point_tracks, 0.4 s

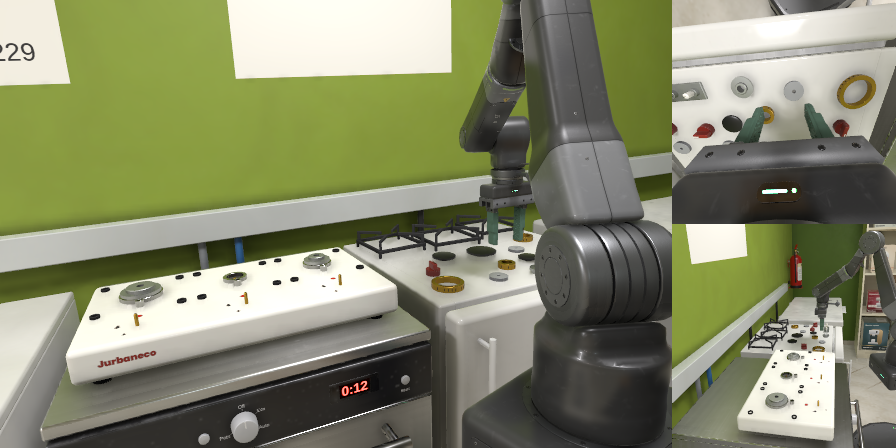R 378 29 974, 6 97 22, -93 13 -33, 58. Base. Camera 1215, -7 -97 -23
0: (506.2, 182.3, 0.948)
1: (518.6, 233.4, 0.987)
2: (490.4, 238.4, 0.961)
base: (0.000, 0.000, 0.000)

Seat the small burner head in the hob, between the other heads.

0: (540.0, 197.1, 0.963)
1: (551.4, 246.6, 1.003)
2: (524.5, 252.2, 0.977)
